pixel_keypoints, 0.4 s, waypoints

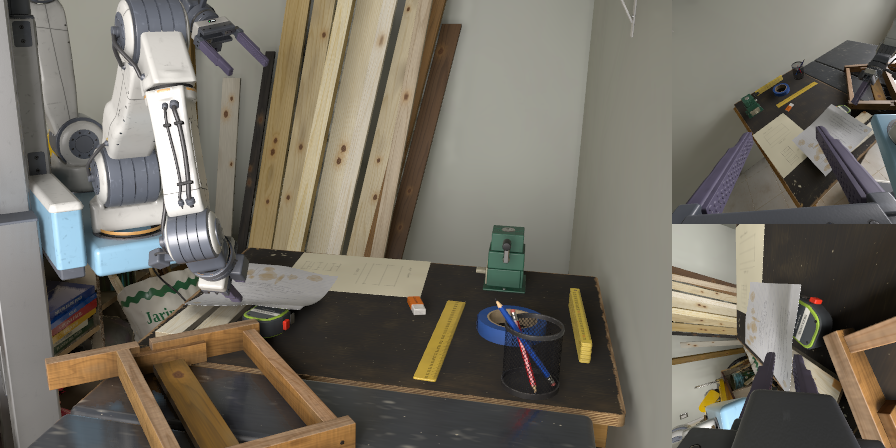R -161 103 1230, 12 36 93, -12 93 -34, 22. L -185 -326 1543, 63 67 -39, -73 33 -60, 80. Camera 539, 0 -96 -29

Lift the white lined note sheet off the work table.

R374592523392600522387637523 L377212500
